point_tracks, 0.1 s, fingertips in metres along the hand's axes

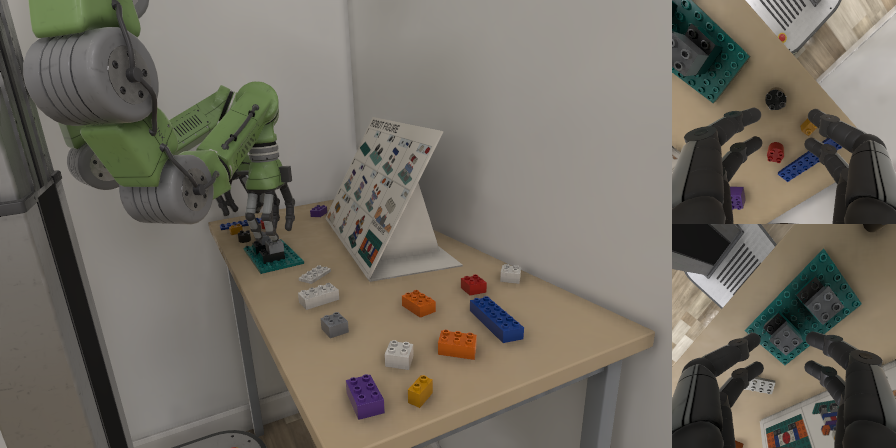R -131 11 936, 8 95 31, 32 -32 89, 48, tips 19 -33 146, 18 32 146, -18 32 146, -18 -33 146. L -237 -37 1110, 8 95 31, -91 -6 41, 50, tips 19 33 146, 18 -33 146, -18 -33 146, -18 33 146. Base. Camera 363, -8 -95 -31
0: (265.6, 172.6, 0.899)
1: (265.4, 233.9, 0.906)
2: (279.9, 223.3, 0.967)
3 thumb: (0.019, -0.033, 0.146)
4 index: (0.018, 0.032, 0.146)
5 middle: (-0.018, 0.032, 0.146)
6 ring: (-0.018, -0.033, 0.146)
10: (233.4, 160.9, 1.074)
11: (229.1, 207.7, 1.125)
12: (252.1, 208.9, 1.096)
13 thumb: (0.019, 0.033, 0.146)
14 index: (0.018, -0.033, 0.146)
15 middle: (-0.018, -0.033, 0.146)
16 ring: (-0.018, 0.033, 0.146)
base: (0.000, 0.000, 0.000)

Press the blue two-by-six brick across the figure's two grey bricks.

0: (272.9, 168.3, 0.873)
1: (274.7, 231.6, 0.877)
2: (285.0, 220.7, 0.943)
3 thumb: (0.018, -0.033, 0.146)
4 index: (0.018, 0.034, 0.146)
5 middle: (-0.018, 0.034, 0.146)
6 ring: (-0.018, -0.033, 0.147)
10: (233.4, 160.9, 1.073)
11: (229.0, 207.7, 1.125)
12: (252.2, 209.0, 1.096)
13 thumb: (0.018, 0.034, 0.147)
15 middle: (-0.018, -0.034, 0.147)
